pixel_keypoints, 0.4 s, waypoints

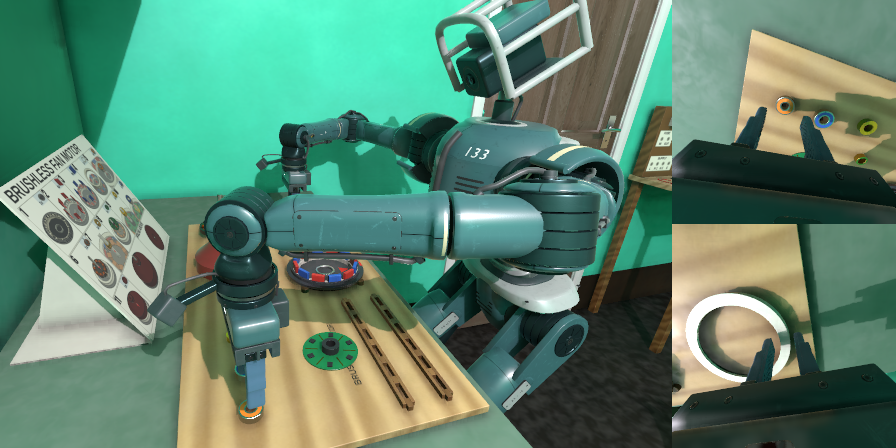R -118 -36 1087, -4 93 37, -30 -37 88, 28. L -104 191 475, -4 93 37, -39 -36 85, 48. Base. Camera 431, 5 -92 -38

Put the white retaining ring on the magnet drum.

R456427507 L410604500 B500500500
